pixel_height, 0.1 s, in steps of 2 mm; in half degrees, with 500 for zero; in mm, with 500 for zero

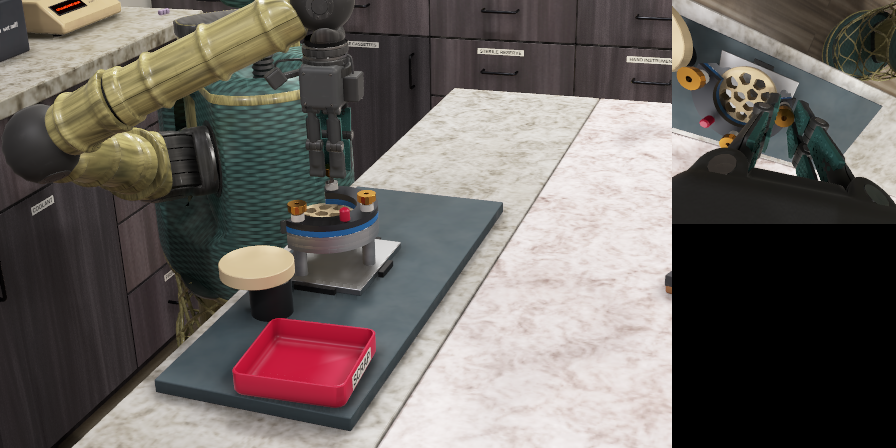R -33 529 1441, 0 100 1, 30 -1 95, 21. Camera 1700, -2 40 92, 100 5 0

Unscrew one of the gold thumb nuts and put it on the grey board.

R340147595499529500479
